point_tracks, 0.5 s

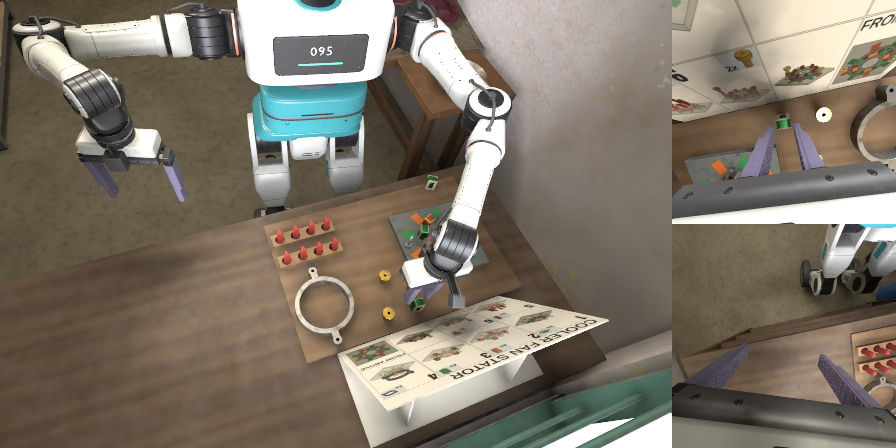R -392 -66 833, -7 52 85, 100 4 6, 128. L 185 161 904, -8 51 86, -96 20 -20, 36. Base. Camera 900, 8 -52 -85
0: (125.3, 152.8, 0.731)
1: (110.3, 189.4, 0.829)
2: (183.0, 192.9, 0.838)
10: (431.7, 273.0, 0.801)
11: (405.3, 297.0, 0.899)
12: (427.9, 291.2, 0.910)
base: (0.000, 0.000, 0.000)

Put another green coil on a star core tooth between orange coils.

0: (125.5, 152.9, 0.731)
1: (110.4, 189.5, 0.829)
2: (183.2, 193.0, 0.838)
10: (427.9, 278.0, 0.823)
11: (402.4, 301.1, 0.920)
12: (424.5, 295.2, 0.932)
